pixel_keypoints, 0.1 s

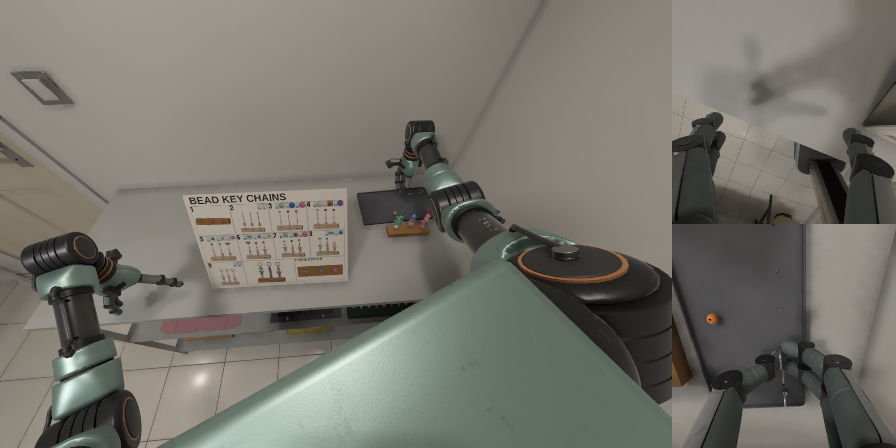R 256 -145 880, 0 58 81, -12 -81 58, 0, tips 0 -6 145, 12 5 146, -12 4 146. L -512 194 610, 0 58 81, 90 -36 26, 126, tips 0 75 145, 12 -74 147, -12 -74 147. Base. Camera 1486, 0 -58 -81

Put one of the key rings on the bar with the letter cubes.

R572407497564446498563441498t500505497i500496498m500496498 L277579500 B500500500
